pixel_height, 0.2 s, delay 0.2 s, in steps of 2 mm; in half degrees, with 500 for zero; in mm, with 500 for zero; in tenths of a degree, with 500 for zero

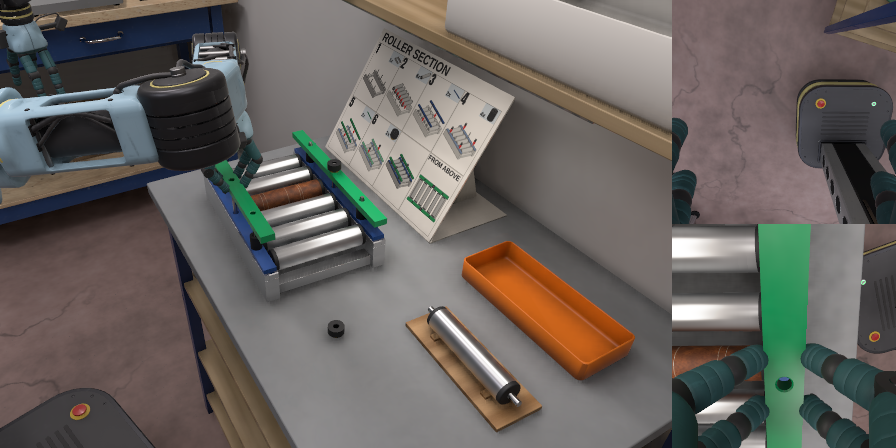R -182 541 871, 0 100 0, -90 0 -44, 17, tips 18 -16 129, 19 17 130, -19 17 131, -19 -16 130. L -618 489 1151, 0 100 0, 71 0 -70, 112, tips 19 66 131, 19 -66 131, -19 -66 131, -19 66 131. Base. Camera 1482, 0 59 81, 100 0 0

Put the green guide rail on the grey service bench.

R239204471500500501485t500528484i500458468m500456466r500543469 L038085497500500500500 B500500500
